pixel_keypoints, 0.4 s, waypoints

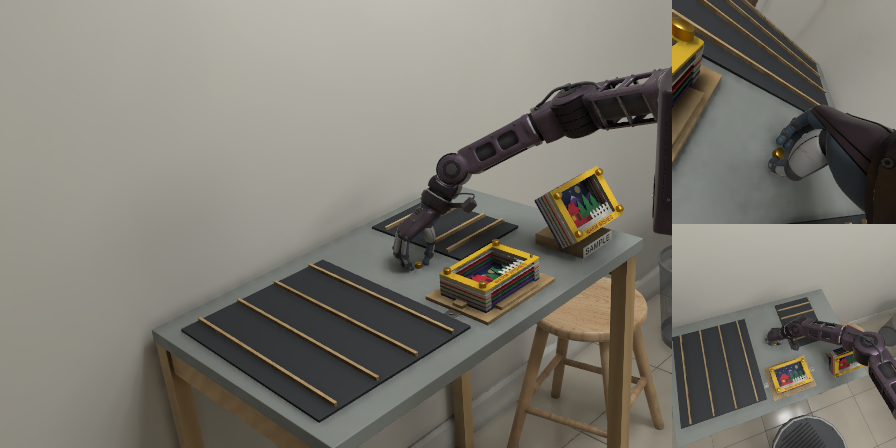R 166 78 1746, 11 90 42, -95 22 -24, 20, tips 13 23 104, 17 55 105, 4 56 105, -11 57 102, -23 58 92. Base. Camera 834, -11 -90 -42

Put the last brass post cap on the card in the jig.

R576475500588553500573559501t500503500i500497500m500496500r500494500l500495500 B500500500
